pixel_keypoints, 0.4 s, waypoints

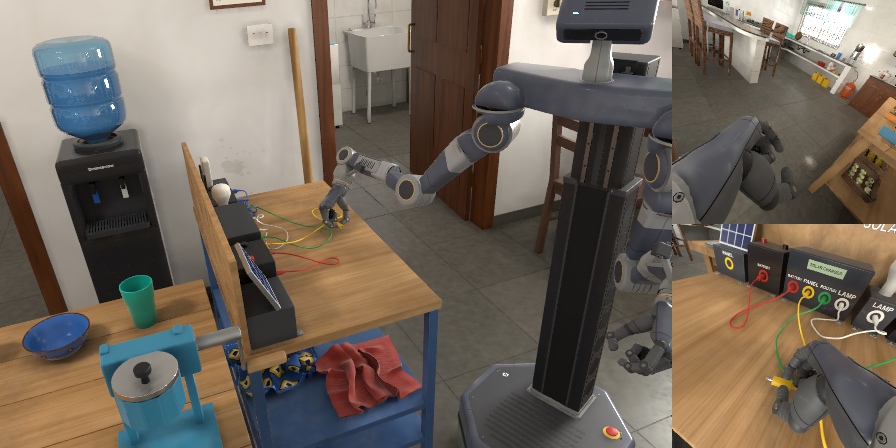R 10 13 1701, 27 96 8, -86 28 -43, 0, tips 18 35 106, 19 57 107, 6 43 72, -10 40 64, -21 39 58. L 487 236 924, -79 53 31, 3 -47 88, 12, tips 17 -28 107, 18 -67 107, 6 -43 74, -10 -40 66, -22 -40 59. Base. Camera 815, -6 -88 -46

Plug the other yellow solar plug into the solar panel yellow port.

R497438447507495444500497446t501513492i502487492m500500496r500500496l501501496 L840651500769688502778710497t500500500i500500500m500500500l500500499 B500500500
